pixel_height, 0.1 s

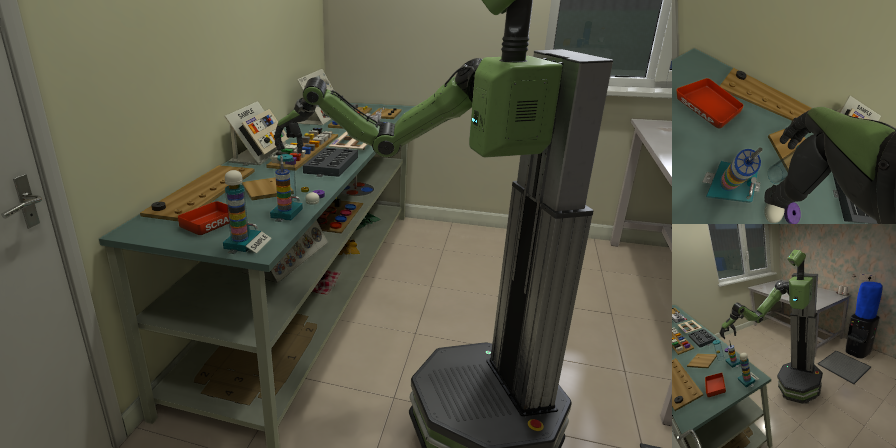R -166 503 1721, 0 100 0, -81 0 58, 67, tips 15 6 125, 24 87 125, 7 87 126, -10 40 66. Base. Camera 741, -1 42 91, 100 2 0

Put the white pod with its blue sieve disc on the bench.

R282153223500489500499t500500500i500499500m500500500r500500499 B500500500
